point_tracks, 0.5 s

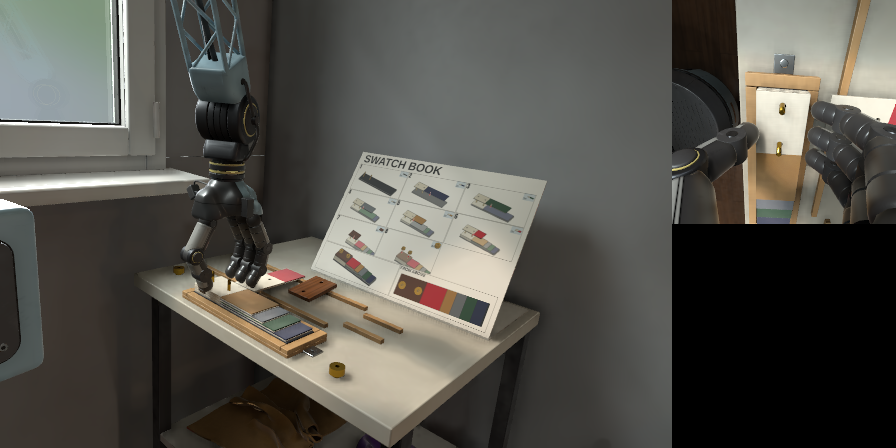R -200 92 840, -8 97 24, 64 -13 75, 53, tips 0 -39 175, 30 37 178, 0 37 178, -30 37 178. Camera 1158, 9 -97 -24
0: (225.2, 209.2, 0.811)
1: (206.4, 278.7, 0.812)
2: (239.7, 269.9, 0.867)
3: (0.000, -0.039, 0.175)
4: (0.030, 0.037, 0.178)
5: (0.000, 0.037, 0.178)
6: (-0.030, 0.037, 0.178)

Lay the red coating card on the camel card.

0: (228.9, 191.9, 0.809)
1: (210.8, 261.8, 0.810)
2: (242.4, 253.7, 0.866)
3: (0.000, -0.040, 0.175)
